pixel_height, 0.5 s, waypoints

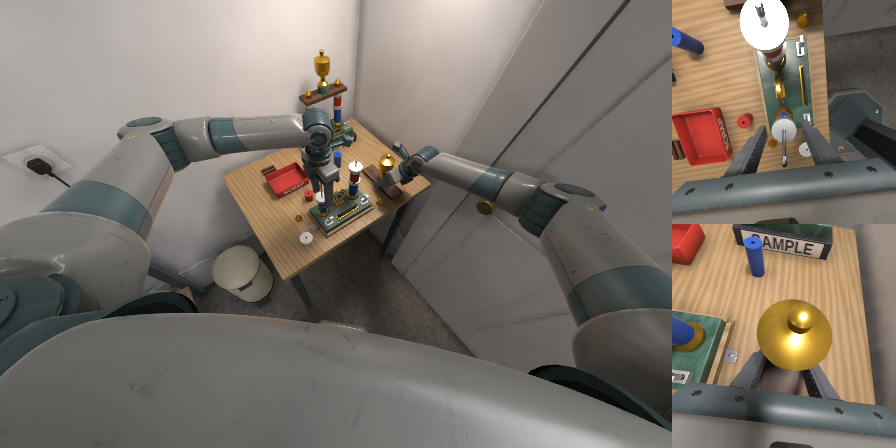R 190 710 623, -31 85 43, 81 0 58, 57. L -46 601 461, 0 100 0, 58 0 -81, 64. Base. Camera 729, 0 86 51, 100 0 0

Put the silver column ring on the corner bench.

R381180020500500500490 L321195128500500500456 B500500500
